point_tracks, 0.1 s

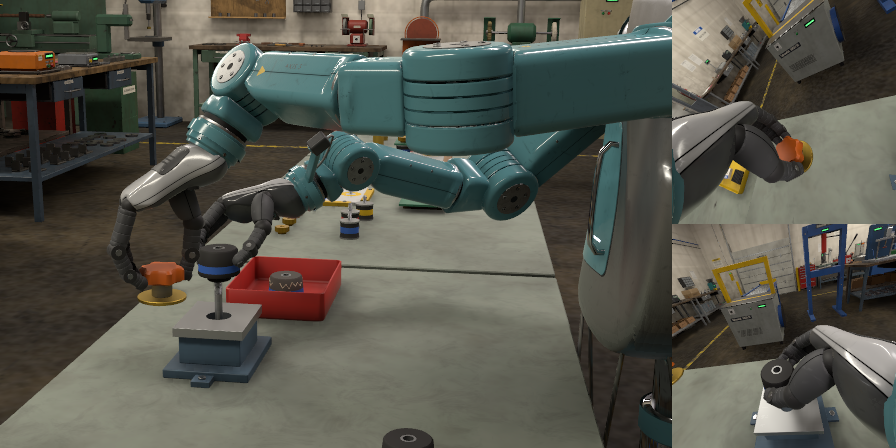R -149 39 1207, -35 75 -56, -90 -11 42, 44, tips 16 17 124, 21 76 126, 4 75 125. L -188 50 1003, -1 97 23, 88 -10 47, 37, tips 16 -20 125, 21 -71 125, 4 -71 126. Base. Camera 459, 1 -97 -23
0: (256.0, 185.3, 1.274)
1: (240.4, 256.7, 1.194)
2: (198.3, 250.8, 1.220)
3: (0.016, 0.017, 0.124)
4: (0.021, 0.076, 0.126)
5: (0.004, 0.075, 0.125)
10: (154.8, 158.8, 0.975)
11: (184.2, 266.7, 1.016)
12: (133.0, 273.5, 0.989)
13: (0.016, -0.020, 0.125)
14: (0.021, -0.071, 0.125)
15: (0.004, -0.071, 0.126)
base: (0.000, 0.000, 0.000)

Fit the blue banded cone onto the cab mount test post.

0: (255.8, 190.2, 1.275)
1: (235.4, 261.2, 1.198)
2: (203.4, 256.8, 1.219)
3: (0.016, 0.031, 0.122)
4: (0.020, 0.066, 0.124)
5: (0.004, 0.070, 0.124)
10: (154.7, 158.7, 0.975)
11: (177.4, 267.4, 1.012)
12: (139.9, 272.4, 0.993)
13: (0.017, -0.035, 0.122)
14: (0.020, -0.061, 0.123)
15: (0.005, -0.066, 0.124)
